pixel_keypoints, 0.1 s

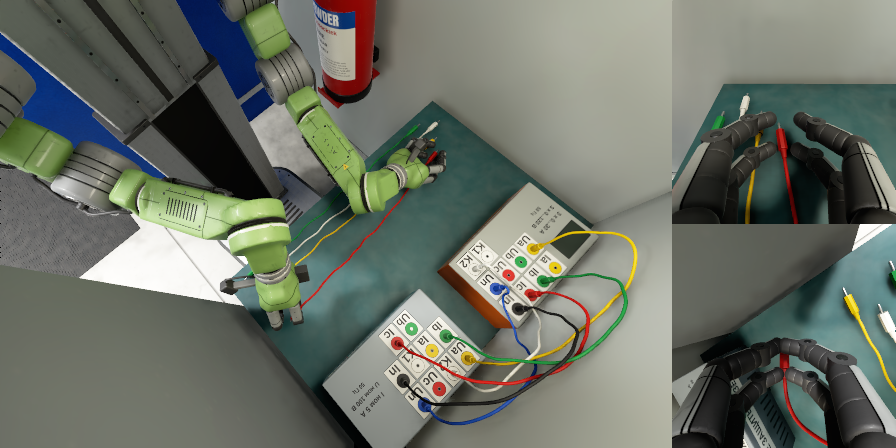R -92 169 620, 5 65 76, -20 -74 64, 0, tips 18 -7 143, 18 2 141, -18 8 145, -18 -8 145. L 236 -169 785, 69 -43 58, 66 71 -26, 16, tips 19 17 146, 18 -16 147, -18 -16 147, -18 16 147. Base. Camera 746, -6 -30 -95

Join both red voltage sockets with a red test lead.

R440580500t500531477i500461466m500453458r500547458 L567423512597403514590395509t500499500i500503499m500503499r500497499
